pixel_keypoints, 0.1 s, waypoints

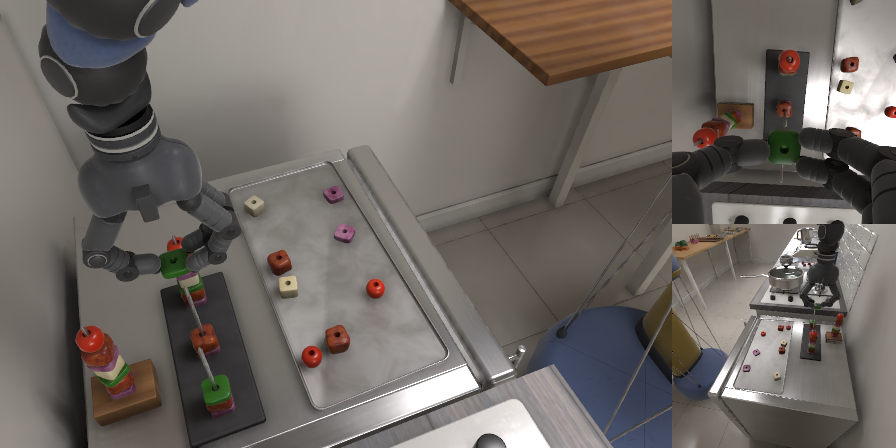R -185 45 614, 1 67 74, 93 -27 23, 25, tips 0 -25 158, 15 23 160, -15 23 160. Camera 1548, -1 -67 -74

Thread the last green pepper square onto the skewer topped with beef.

R310444500325563502352551497t500502499i500497499m500497499
